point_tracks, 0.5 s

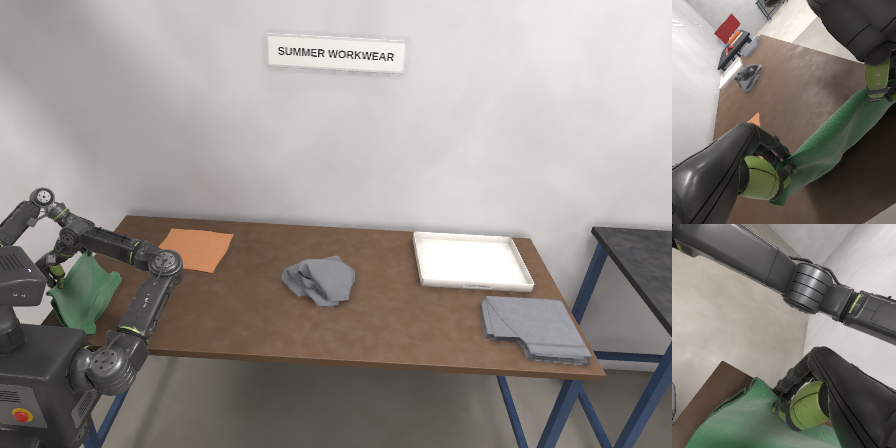R -877 190 1543, -5 85 53, -99 -10 7, 4, tips 14 32 125, 22 50 126, 4 51 127, -13 47 122, -28 49 109. L -865 93 1707, -3 82 57, -99 -9 7, 0, tips 23 -47 120, 22 -63 127, 4 -52 123, -12 -52 121, -28 -54 109. Base. Camera 1154, 5 -85 -52
0: (43.9, 252.7, 1.479)
1: (57.6, 284.4, 1.542)
2: (50.4, 283.6, 1.543)
3: (0.014, 0.032, 0.125)
4: (0.022, 0.050, 0.126)
5: (0.004, 0.051, 0.127)
6: (-0.013, 0.047, 0.122)
7: (-0.028, 0.049, 0.109)
10: (75.4, 221.2, 1.638)
11: (81.8, 249.6, 1.707)
12: (87.4, 250.1, 1.706)
13: (0.023, -0.047, 0.120)
14: (0.022, -0.063, 0.127)
15: (0.004, -0.052, 0.123)
16: (-0.012, -0.052, 0.121)
17: (-0.028, -0.054, 0.109)
base: (0.000, 0.000, 0.000)

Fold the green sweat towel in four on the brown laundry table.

0: (35.3, 237.7, 1.452)
1: (49.1, 270.5, 1.515)
2: (42.8, 269.9, 1.516)
3: (0.021, 0.077, 0.102)
4: (0.018, 0.026, 0.113)
5: (0.005, 0.035, 0.118)
6: (-0.013, 0.047, 0.121)
10: (67.8, 207.8, 1.608)
11: (75.3, 236.5, 1.680)
12: (80.9, 237.0, 1.679)
13: (0.021, -0.075, 0.103)
14: (0.019, -0.035, 0.115)
15: (0.004, -0.046, 0.120)
